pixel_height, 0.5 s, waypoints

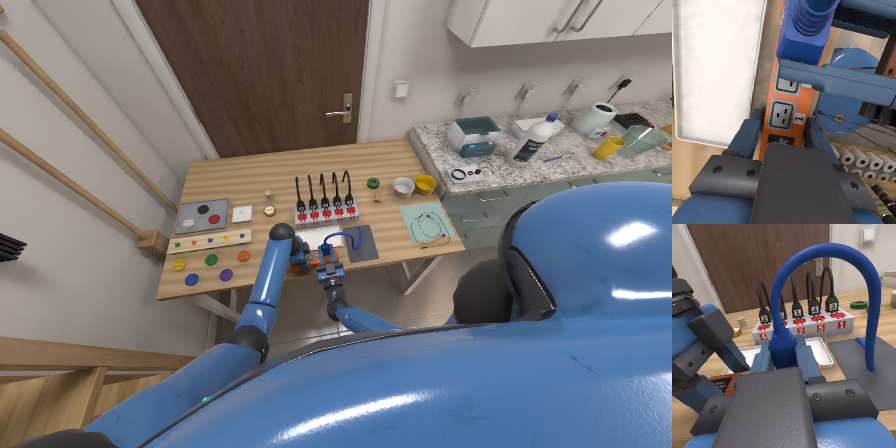R -39 780 389, -21 0 98, 98 0 21, 33. L -123 834 366, 20 98 4, 21 0 -98, 61. Camera 870, 0 84 54, 100 0 0

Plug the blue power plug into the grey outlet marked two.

R318250086500500500467 L297261034495500522500
